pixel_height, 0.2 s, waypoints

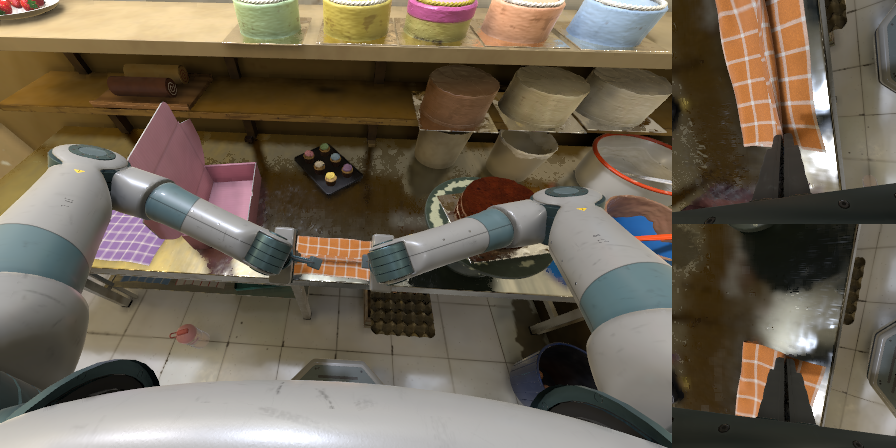R 112 650 323, 4 90 44, -8 44 -89, 2. L -118 650 343, 4 90 44, -8 44 -89, 2. Base. Head 3 54. Camera 671, 0 81 58, 100 0 0

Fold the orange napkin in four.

R374262023493500501510 L295256022493500500515 B500500500
